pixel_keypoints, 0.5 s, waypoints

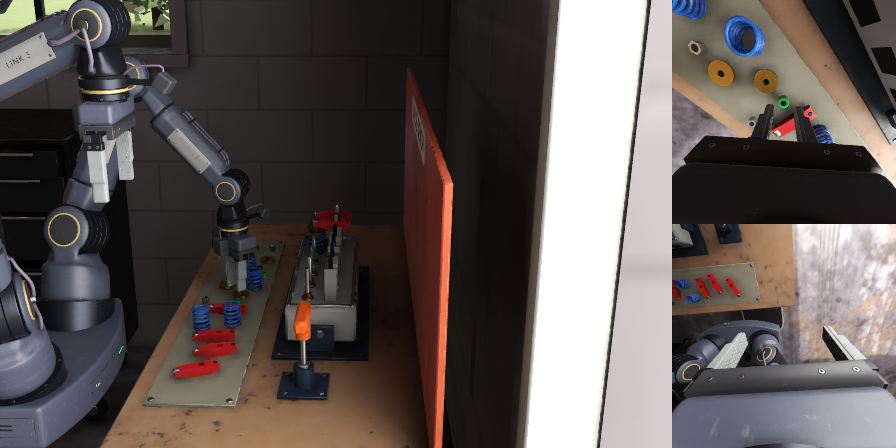R -320 -61 1144, 0 95 31, -4 31 -95, 110. L -224 132 1777, 0 95 32, 65 24 -72, 30. Base. Camera 738, -1 -95 -32

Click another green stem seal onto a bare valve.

R271312500292419500265455500 L397519502407598503393589501 B500500500
